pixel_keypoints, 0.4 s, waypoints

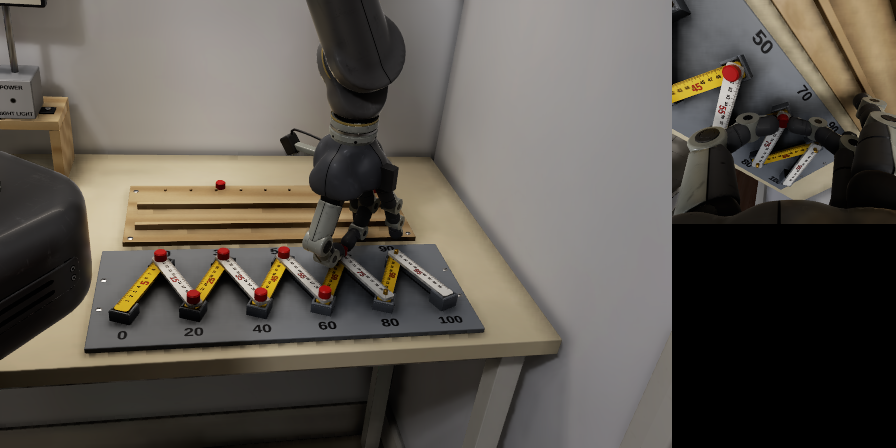R 9 38 921, -7 84 54, 54 -42 72, 9, tips 0 -18 157, 30 98 175, 0 14 159, -30 100 174. Camera 520, 10 -86 -50

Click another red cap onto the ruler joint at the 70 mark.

R512432504501550507509540500t500505498i500497501m500492496r500499501
